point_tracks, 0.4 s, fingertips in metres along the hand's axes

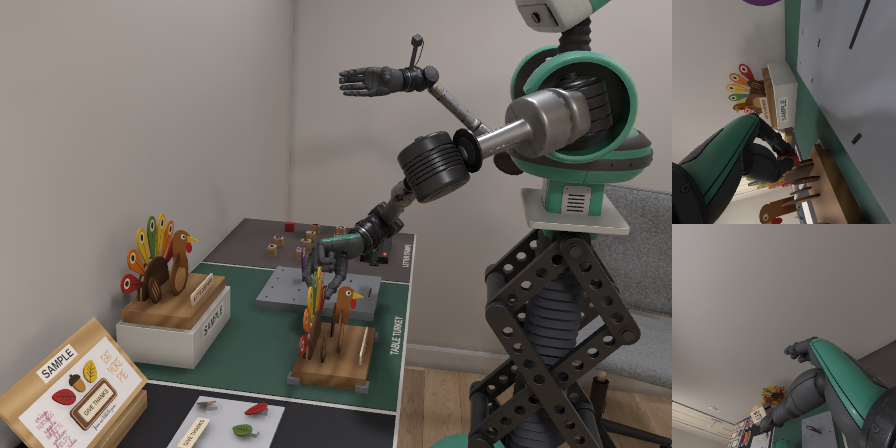R 73 -365 1592, -37 28 -89, -93 -11 35, 96, tips 15 -12 123, 21 106 124, 4 106 125, -13 107 122, -28 104 102. L -27 135 1251, -15 77 -62, 99 16 -4, 0, tips 14 -37 124, 23 -49 125, 6 -53 124, -10 -38 58, -22 -42 51. Base. Camera 589, 5 -95 -30
0: (378.8, 73.2, 1.698)
1: (386.5, 77.1, 1.572)
2: (342.5, 75.7, 1.612)
3 thumb: (0.015, -0.012, 0.123)
4 index: (0.021, 0.106, 0.124)
5 middle: (0.004, 0.106, 0.125)
6 ring: (-0.013, 0.107, 0.122)
7 little: (-0.028, 0.104, 0.102)
10: (330.6, 243.5, 1.325)
11: (326.2, 292.6, 1.250)
12: (316.1, 291.0, 1.251)
13 thumb: (0.014, -0.037, 0.124)
14 index: (0.023, -0.049, 0.125)
15 middle: (0.006, -0.053, 0.124)
16 ring: (-0.010, -0.038, 0.058)
17 little: (-0.022, -0.042, 0.051)
base: (0.000, 0.000, 0.000)

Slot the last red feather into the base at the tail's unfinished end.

0: (378.8, 73.2, 1.698)
1: (386.5, 77.2, 1.571)
2: (342.4, 75.8, 1.612)
10: (330.6, 243.5, 1.325)
11: (327.3, 292.8, 1.250)
12: (314.9, 290.8, 1.251)
13 thumb: (0.014, -0.034, 0.124)
14 index: (0.023, -0.054, 0.126)
15 middle: (0.006, -0.056, 0.125)
16 ring: (-0.010, -0.039, 0.058)
